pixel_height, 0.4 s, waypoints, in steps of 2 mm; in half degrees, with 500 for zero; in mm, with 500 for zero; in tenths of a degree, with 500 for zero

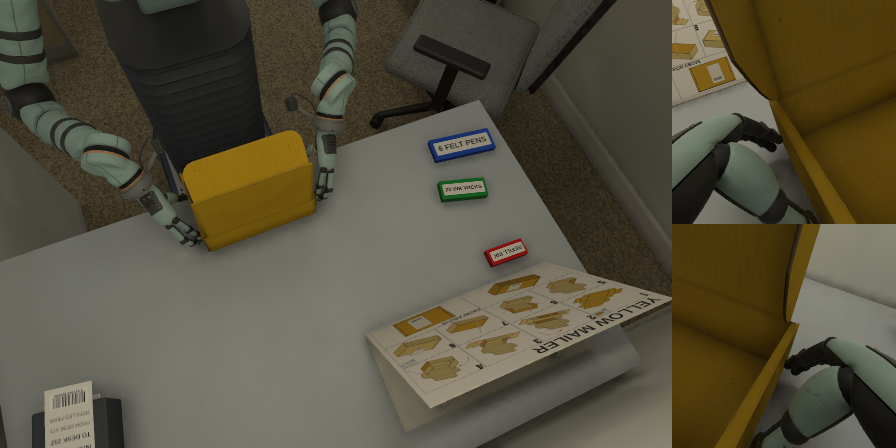R -240 926 381, 46 87 17, 35 0 -94, 81, tips 11 -11 103, 17 88 105, 4 90 106. L -5 927 481, -45 87 -21, -43 -1 90, 81, tips 12 11 103, 17 -89 104, 3 -89 105. Base. Camera 1760, 6 93 38, 100 -6 0

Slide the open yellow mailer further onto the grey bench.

R199231417500500500500t504502501i502504499m499500500 L315190417500500500500t501499500i502502501m500500500 B500500500
